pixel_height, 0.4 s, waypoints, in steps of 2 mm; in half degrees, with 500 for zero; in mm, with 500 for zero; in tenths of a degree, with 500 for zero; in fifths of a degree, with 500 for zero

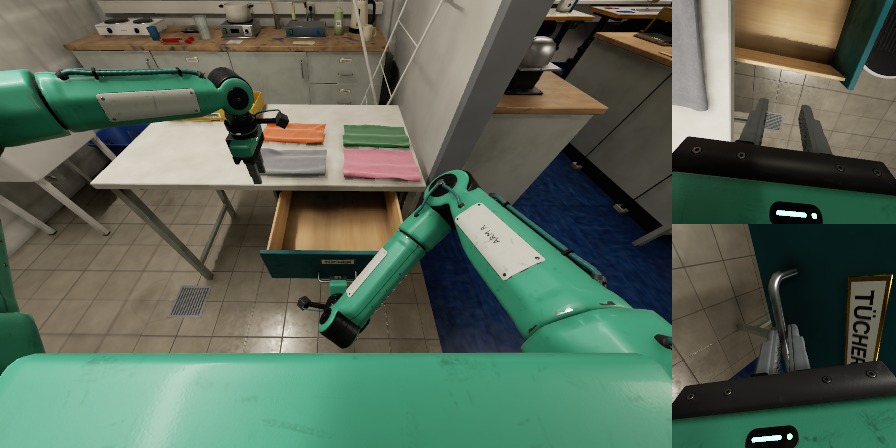R 7 669 292, -1 63 78, 0 -78 63, 10. L -210 398 486, 0 100 0, -1 0 -100, 36. Base. Head 0 52. Camera 1386, 0 79 62, 100 0 0

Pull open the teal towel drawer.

R337285358499500500490 L258173494500500500500 B500500500 E500500
